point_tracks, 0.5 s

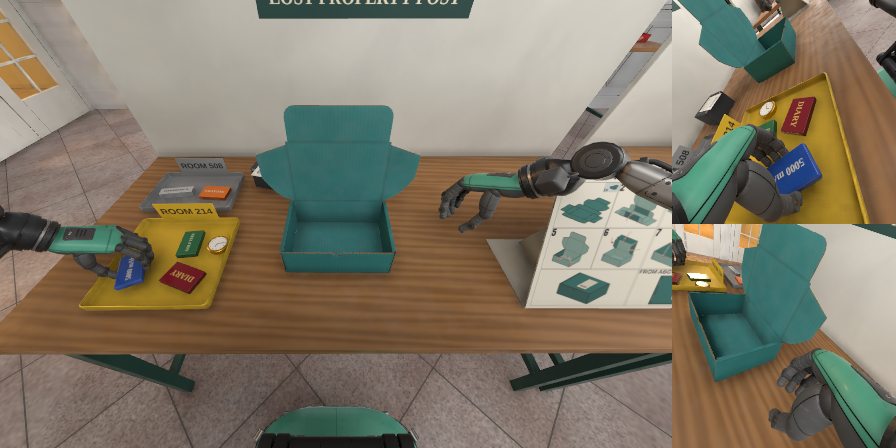R 254 -9 499, -24 72 65, -57 -64 51, 30, tips 15 24 124, 21 69 125, 4 69 125, -13 69 121, -28 72 110. L -476 103 536, 2 67 74, -91 32 -27, 49, tips 16 -16 124, 21 -80 125, 4 -81 125, -13 -81 122, -28 -77 109. Base. Head 0 39. Camera 1278, 0 -68 -73
0: (491.5, 169.8, 0.422)
1: (463.6, 226.3, 0.487)
2: (444.2, 211.5, 0.512)
3: (0.015, 0.024, 0.124)
4: (0.021, 0.069, 0.125)
5: (0.004, 0.069, 0.125)
6: (-0.013, 0.069, 0.121)
7: (-0.028, 0.072, 0.110)
10: (85.3, 234.6, 0.447)
11: (110.2, 273.5, 0.526)
12: (144.8, 262.2, 0.545)
13: (0.016, -0.016, 0.124)
14: (0.021, -0.080, 0.125)
15: (0.004, -0.081, 0.125)
16: (-0.013, -0.081, 0.122)
17: (-0.028, -0.077, 0.109)
base: (0.000, 0.000, 0.000)
head: (0.002, 0.682)

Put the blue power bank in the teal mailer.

0: (491.5, 169.9, 0.422)
1: (463.6, 226.3, 0.487)
2: (444.3, 211.6, 0.512)
6: (-0.013, 0.070, 0.121)
10: (82.7, 224.7, 0.429)
11: (113.1, 265.1, 0.511)
12: (141.1, 255.5, 0.527)
13: (0.016, -0.032, 0.122)
14: (0.021, -0.070, 0.124)
15: (0.004, -0.076, 0.125)
16: (-0.013, -0.079, 0.122)
